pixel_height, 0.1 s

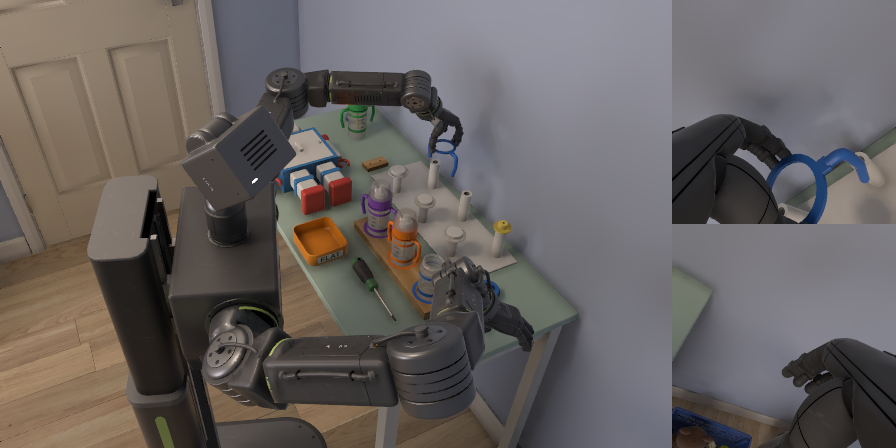R 300 943 728, 0 100 0, 100 0 9, 80, tips 13 -7 104, 18 86 105, 3 86 105, -11 86 102, -24 85 87. L 272 914 1303, 0 100 0, -86 0 -51, 56, tips 13 -5 105, 20 -73 106, 5 -74 105, -8 -34 48, -18 -35 43. Base. Camera 1147, 0 67 74, 100 0 0

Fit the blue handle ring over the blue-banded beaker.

R495338203500500500501t500499500i500501500r500499500l500500500 L461155247500497500485t500492500i500504500m500504500r500499499l501501500 B500500500
